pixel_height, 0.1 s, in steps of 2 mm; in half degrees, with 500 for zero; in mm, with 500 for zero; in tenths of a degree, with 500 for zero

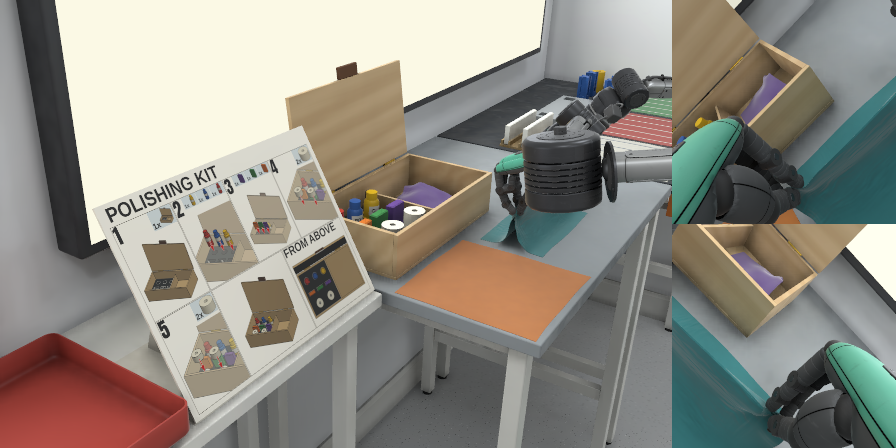R 454 558 1452, -4 100 3, -92 -5 39, 0, tips 14 36 125, 23 50 126, 5 51 126, -10 43 56, -22 42 51. L 338 559 1290, -3 100 4, 67 5 -74, 0, tips 15 -39 125, 24 -48 125, 3 -45 124, -11 -43 56, -22 -42 51. Base. Camera 1439, 0 42 91, 100 0 0

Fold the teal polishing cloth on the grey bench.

R550164449501500502500t503520493i497490496m500491495r500500500l500500500 L511195449502500502500t502479492i496510495m502507496r500500500l500500500 B500500500
